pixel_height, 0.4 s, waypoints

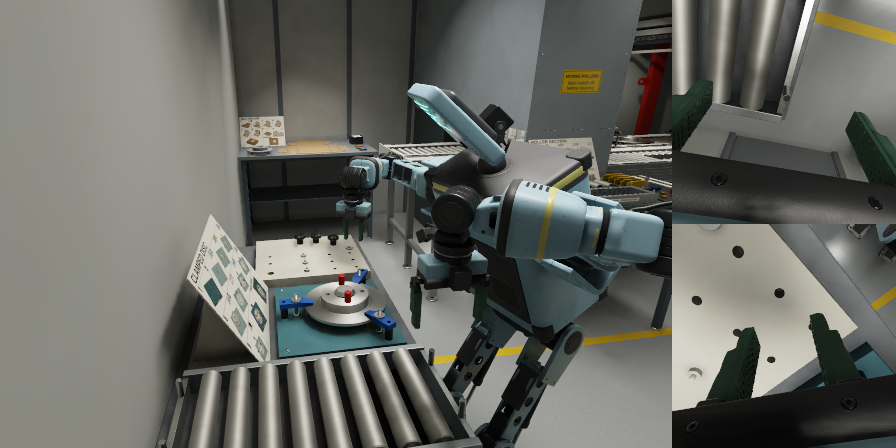R 54 531 1340, 0 100 -1, 93 0 -36, 43. L 200 423 663, 0 100 0, 98 0 18, 110. Base. Camera 622, 0 34 94, 100 1 0

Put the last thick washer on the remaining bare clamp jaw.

R349232069501526500500 L446316199 B500500500
